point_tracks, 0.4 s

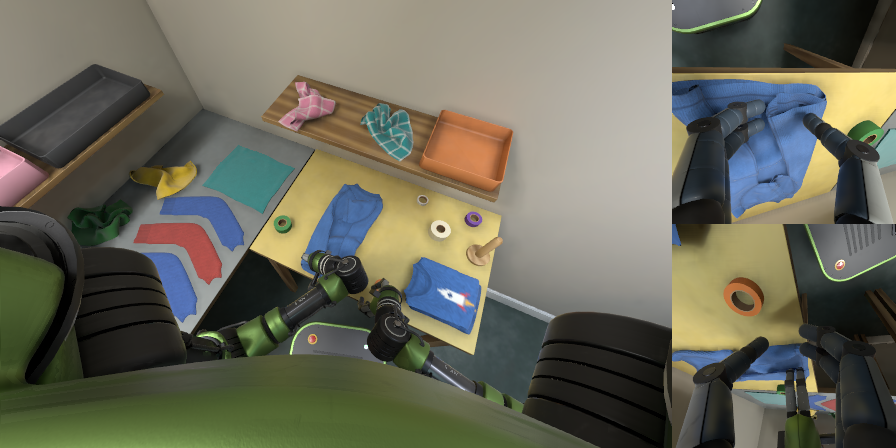R 105 219 788, -22 12 97, -59 78 -23, 33, tips 0 -26 146, 12 24 147, -12 25 147. L -61 141 863, -18 21 96, -86 -50 -5, 42, tips 0 30 146, 12 -29 147, -12 -29 147. Base. Camera 876, 0 -46 -89
0: (384.9, 300.6, 0.672)
1: (373.7, 286.8, 0.794)
2: (364.1, 301.3, 0.782)
3: (0.000, -0.026, 0.146)
4: (0.012, 0.024, 0.147)
5: (-0.012, 0.025, 0.147)
10: (321.4, 262.5, 0.748)
11: (309.1, 260.3, 0.862)
12: (324.8, 269.3, 0.864)
13: (0.000, 0.030, 0.146)
14: (0.012, -0.029, 0.147)
15: (-0.012, -0.029, 0.147)
base: (0.000, 0.000, 0.000)

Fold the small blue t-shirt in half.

0: (384.9, 300.6, 0.672)
1: (373.6, 286.8, 0.794)
2: (364.1, 301.2, 0.782)
4: (0.012, 0.025, 0.147)
5: (-0.012, 0.024, 0.147)
10: (315.2, 260.0, 0.724)
11: (306.6, 257.8, 0.842)
12: (324.7, 266.3, 0.841)
13: (0.000, 0.032, 0.146)
14: (0.012, -0.031, 0.147)
15: (-0.012, -0.031, 0.147)
